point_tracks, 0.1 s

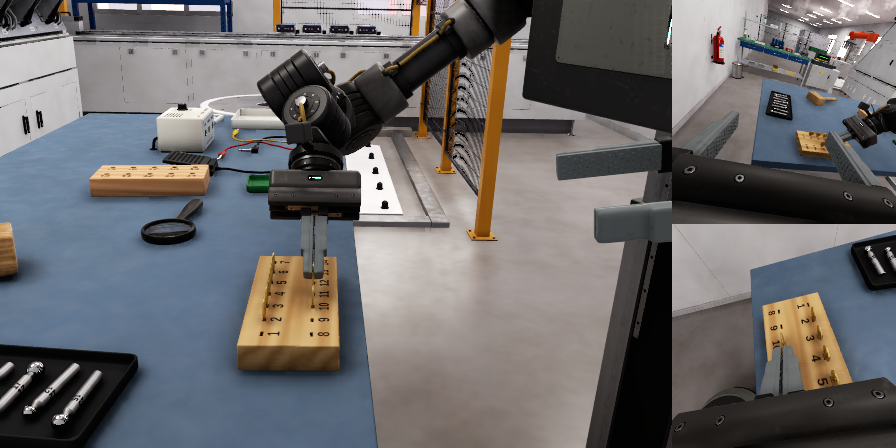R -26 50 727, -1 89 -46, -100 -1 -2, 1. L 176 -23 430, -98 10 18, 13 -38 92, 110. Camera 361, 2 -94 -34
0: (314.5, 177.8, 0.783)
1: (321.4, 265.9, 0.728)
2: (303.4, 265.6, 0.727)
10: (784.2, 170.4, 0.408)
11: (570.5, 162.4, 0.489)
12: (617.8, 226.0, 0.370)

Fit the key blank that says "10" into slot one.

0: (309.8, 161.0, 0.766)
1: (316.3, 249.9, 0.710)
2: (298.3, 249.6, 0.710)
10: (784.3, 170.1, 0.408)
11: (570.6, 162.1, 0.489)
12: (618.0, 225.6, 0.370)
